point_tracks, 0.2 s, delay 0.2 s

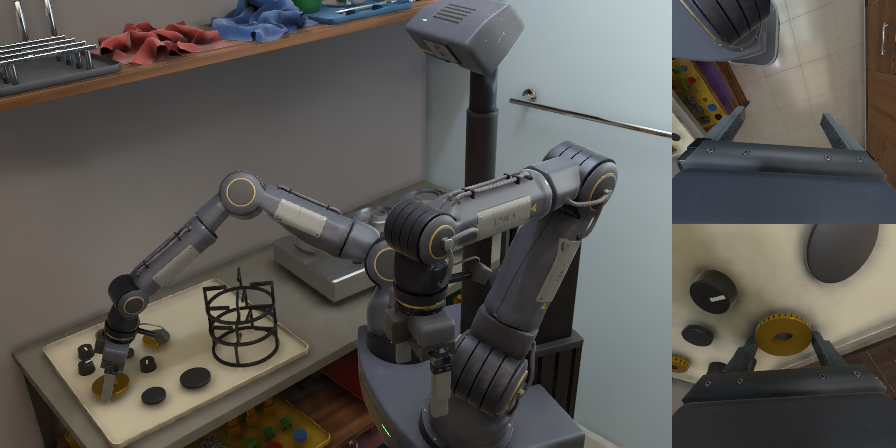R -492 343 1542, -29 88 38, 12 43 -90, 78. L 114 210 958, 5 90 44, 30 40 -86, 110. Base. Camera 1781, -5 -90 -44
0: (118.7, 335.3, 1.496)
1: (112.8, 366.6, 1.586)
2: (105.1, 394.9, 1.497)
10: (419.5, 302.7, 0.906)
11: (440.2, 408.1, 0.902)
12: (401.1, 351.0, 1.015)
base: (0.000, 0.000, 0.000)

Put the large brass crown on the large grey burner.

0: (117.4, 328.3, 1.491)
1: (111.1, 361.5, 1.576)
2: (104.2, 386.6, 1.497)
10: (419.2, 302.6, 0.906)
11: (439.9, 408.0, 0.902)
12: (400.8, 351.1, 1.015)
